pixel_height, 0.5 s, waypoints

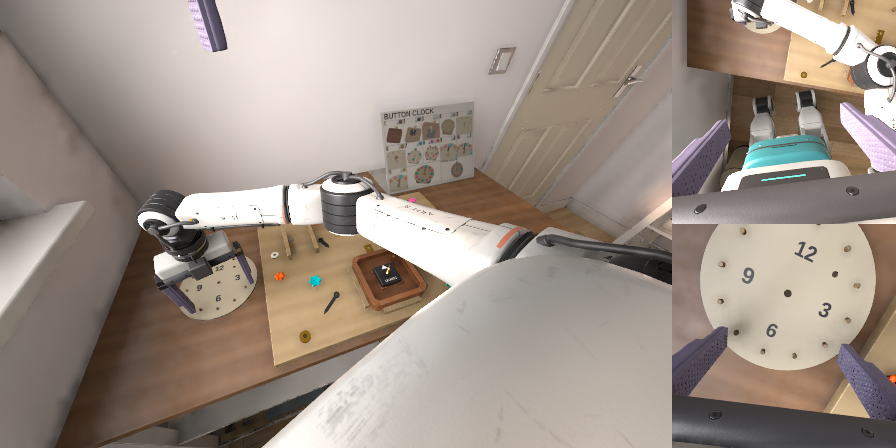R -281 504 279, 0 100 0, 83 0 56, 128. L -139 10 152, 0 100 0, 80 0 60, 128. Base. Camera 540, 0 70 72, 100 0 0

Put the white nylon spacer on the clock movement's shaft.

R257251074499500500460 L067031531 B500500500
